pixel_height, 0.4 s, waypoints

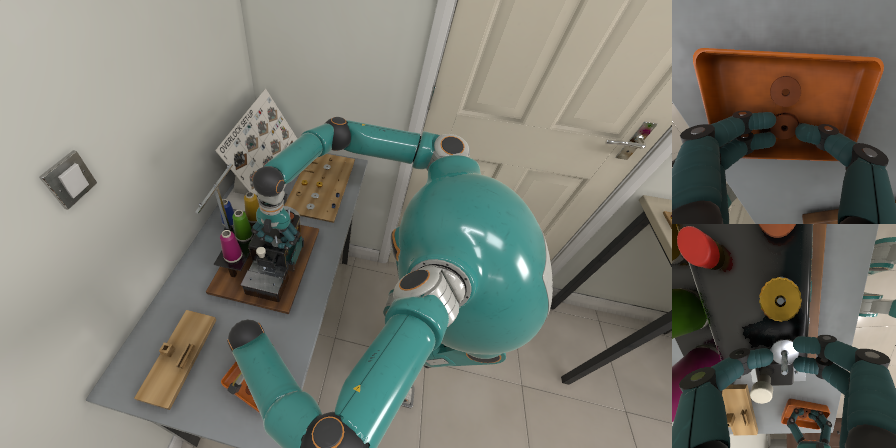R -141 769 600, -1 100 0, 97 1 -23, 19, tips 0 -19 129, 12 17 130, -12 17 130. L -157 908 281, -1 100 0, -86 -1 52, 19, tips 0 20 130, 12 -16 131, -12 -16 131. Base. Camera 918, 3 75 66, 100 -4 0

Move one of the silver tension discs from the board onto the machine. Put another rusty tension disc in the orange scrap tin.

R276243147501500500485t500502498i500497499m500497498 L260374010500500500485t500491495i500506498m500505498
